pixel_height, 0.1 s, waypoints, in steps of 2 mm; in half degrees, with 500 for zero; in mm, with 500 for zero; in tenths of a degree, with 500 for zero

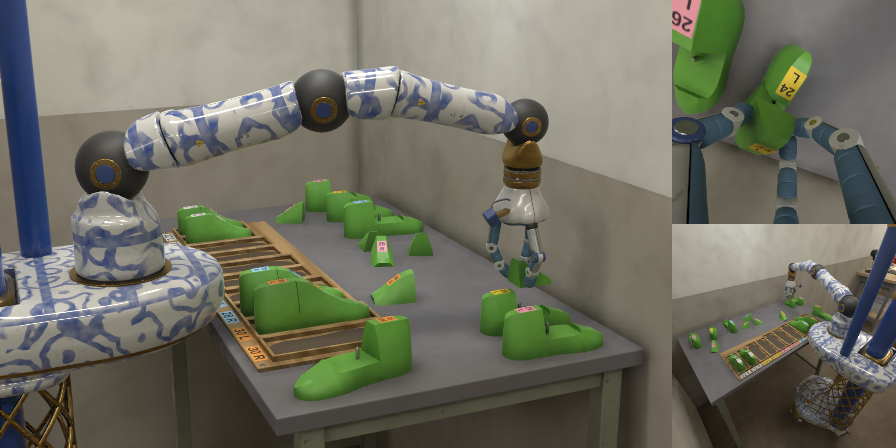R 293 509 1495, 0 100 5, -33 -5 94, 30, tips 0 -40 147, 10 10 148, -10 11 148. Base. Camera 1456, 0 27 96, 100 2 0

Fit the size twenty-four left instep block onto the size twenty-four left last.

R516273470500500500486t500519495i495488495m505487495 B500499500
